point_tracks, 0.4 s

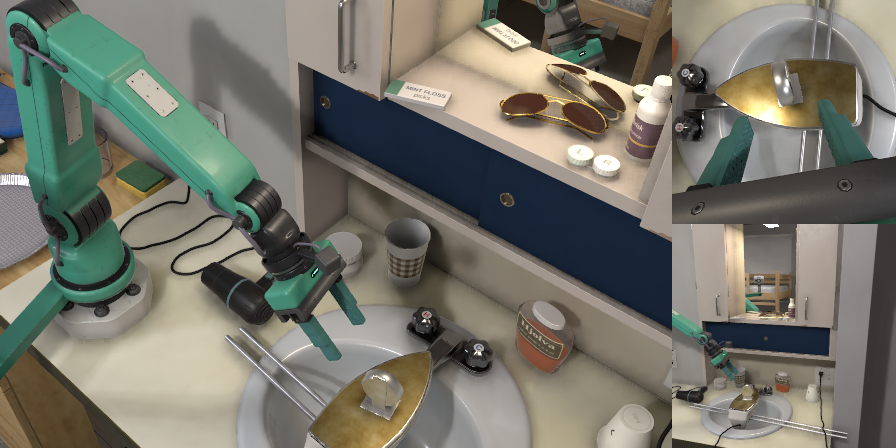R 10 150 1032, 51 78 35, -48 60 -64, 59. Camera 1022, 0 -73 -69
0: (295.6, 265.6, 0.990)
1: (356.0, 313.3, 1.057)
2: (328.4, 353.4, 1.006)

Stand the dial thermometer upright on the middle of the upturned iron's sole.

done
